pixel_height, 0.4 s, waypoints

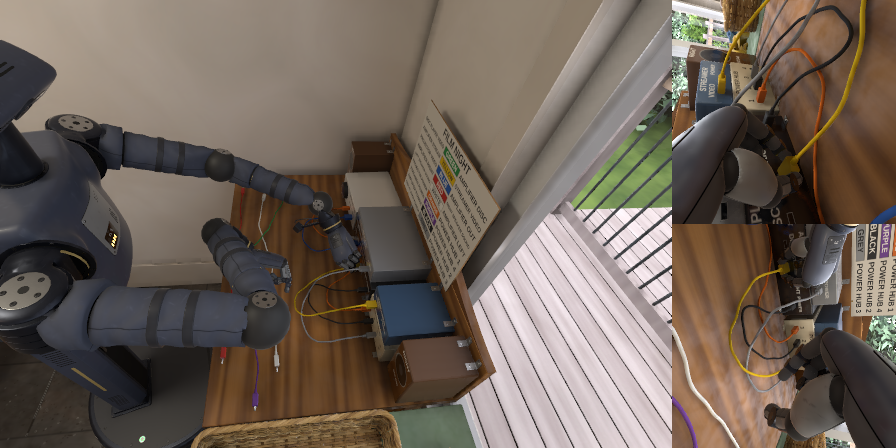R -86 774 453, 28 78 -57, 91 -2 41, 16, tips 15 25 124, 15 69 126, 7 44 74, -10 40 66, -22 39 60. L 126 833 589, 59 81 3, -10 4 99, 5, tips 17 -33 125, 15 -61 126, 7 -45 63, -10 -43 56, -22 -42 51. Base. Camera 870, 7 74 67, 100 -9 0

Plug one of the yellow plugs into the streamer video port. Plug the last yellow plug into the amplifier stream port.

R278290096500500500501t500500500i500500500m500500500r500500500l500500500 L353263042500500500495t500472488i506529487m500500500r500500500l501501500 B500500500
